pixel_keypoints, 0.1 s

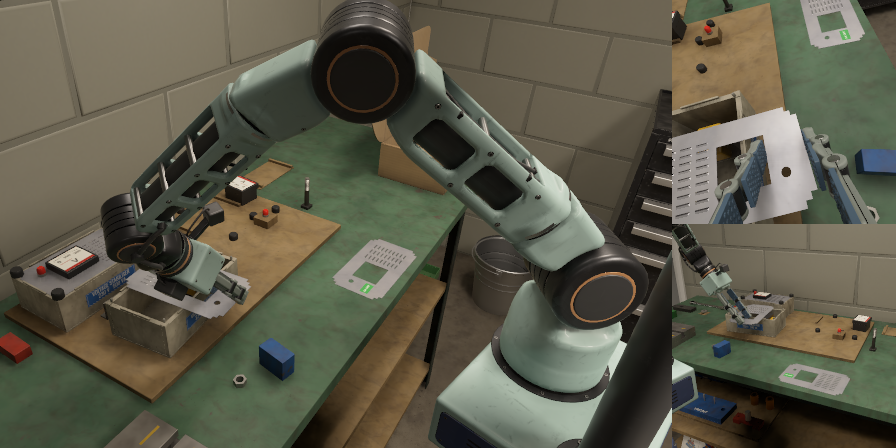R -188 110 905, 21 37 90, 91 27 -32, 44. Base. Camera 691, 5 -84 -53

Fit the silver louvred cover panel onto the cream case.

R356565502370587503407607499
